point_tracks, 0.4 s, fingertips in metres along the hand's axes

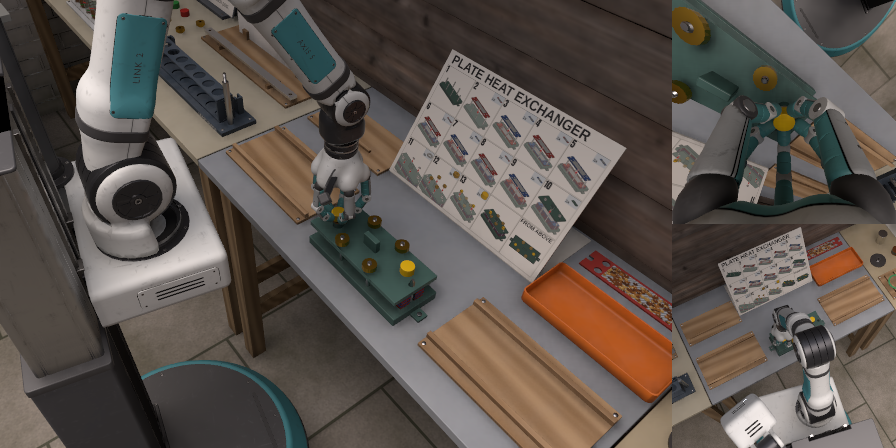R 5 -25 1128, -3 70 71, -34 -68 65, 21, tips 0 -19 146, 18 -6 146, 11 15 146, -11 15 147, -18 -6 146. Base. Camera 886, 2 -70 -71
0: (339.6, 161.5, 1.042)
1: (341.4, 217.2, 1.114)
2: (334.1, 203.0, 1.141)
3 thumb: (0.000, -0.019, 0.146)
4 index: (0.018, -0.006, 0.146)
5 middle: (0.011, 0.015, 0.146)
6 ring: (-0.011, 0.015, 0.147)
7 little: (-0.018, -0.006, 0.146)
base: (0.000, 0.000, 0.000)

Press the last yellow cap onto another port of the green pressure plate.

0: (339.0, 163.7, 1.047)
1: (340.1, 216.4, 1.124)
2: (335.4, 207.3, 1.141)
3 thumb: (0.000, -0.009, 0.141)
4 index: (0.004, -0.001, 0.139)
5 middle: (0.002, 0.003, 0.138)
6 ring: (-0.002, 0.002, 0.139)
7 little: (-0.004, -0.002, 0.139)
